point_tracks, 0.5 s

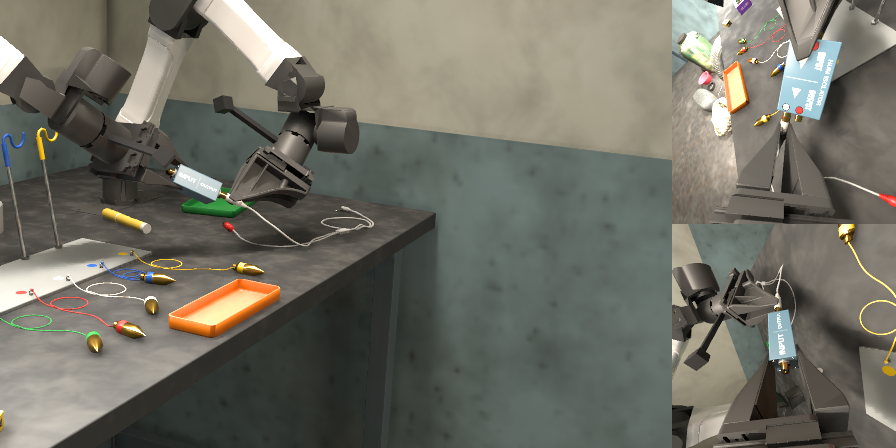R -229 -70 1381, 51 39 76, -32 91 -25, 30. L -153 -42 1416, -35 76 -55, -50 34 80, 10. Camera 413, 6 -97 -25
0: (121.6, 137.2, 1.289)
1: (184.2, 159.6, 1.387)
2: (171.8, 190.3, 1.375)
10: (264.3, 137.6, 1.481)
11: (228.7, 198.2, 1.427)
12: (236.9, 190.9, 1.404)

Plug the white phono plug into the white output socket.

0: (121.5, 137.3, 1.289)
1: (182.7, 162.8, 1.386)
2: (172.9, 187.3, 1.376)
10: (262.3, 136.4, 1.479)
11: (223.9, 198.6, 1.431)
12: (236.1, 187.7, 1.396)
